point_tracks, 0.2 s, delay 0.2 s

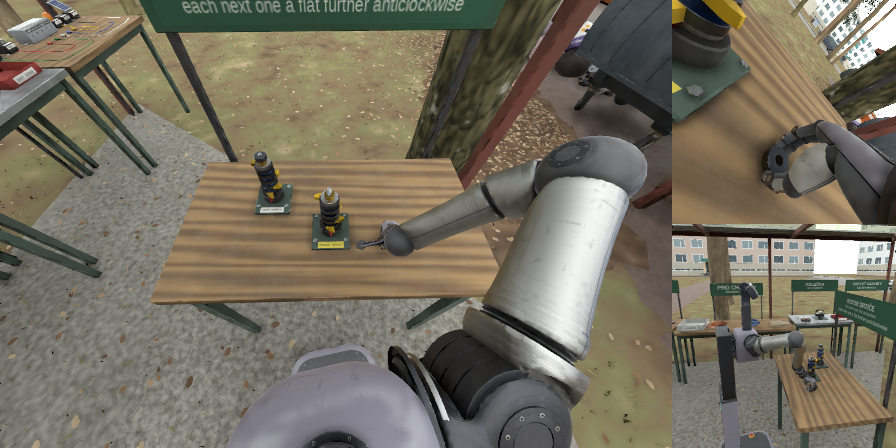R 149 53 701, 0 55 83, 19 -82 54, 30, tips 13 19 104, 20 61 105, 5 61 105, -8 34 54. Base. Head -11 57. Camera 627, 0 -55 -84
0: (390.6, 218.2, 0.601)
1: (382.1, 247.0, 0.688)
2: (383.3, 233.3, 0.714)
3: (0.013, 0.019, 0.104)
4: (0.020, 0.061, 0.105)
5: (0.005, 0.061, 0.105)
6: (-0.008, 0.034, 0.054)
base: (0.000, 0.000, 0.000)
head: (-0.192, 0.988)

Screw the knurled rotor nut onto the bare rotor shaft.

0: (391.5, 210.9, 0.575)
1: (382.5, 239.6, 0.666)
2: (383.6, 229.8, 0.684)
3: (0.014, 0.032, 0.101)
4: (0.019, 0.053, 0.103)
5: (0.005, 0.055, 0.103)
6: (-0.008, 0.034, 0.051)
head: (-0.194, 0.986)
